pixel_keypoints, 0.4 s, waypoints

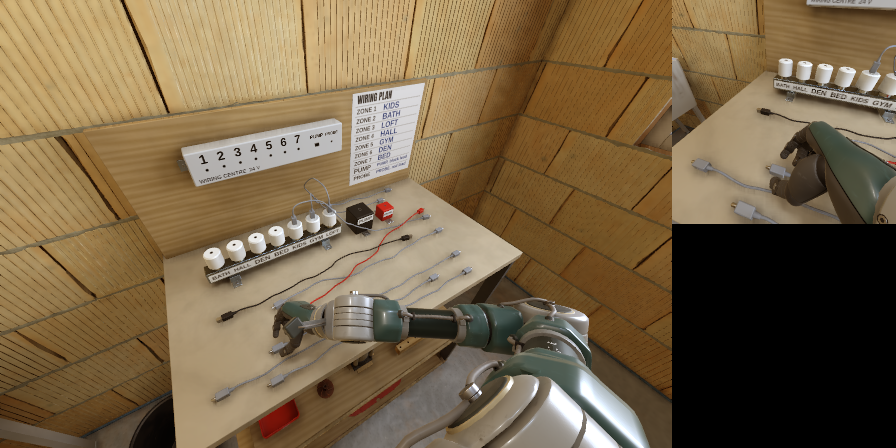R -123 259 562, -47 81 35, -49 -57 66, 17, tips 15 24 124, 15 69 125, 6 43 75, -10 40 66, -22 40 59. Base. Head -33 41. Camera 600, 0 -76 -65

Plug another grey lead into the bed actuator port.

R466618509447684513442667505t500502500i500498500m500500500r500500499l500500499 B500500500 E501500
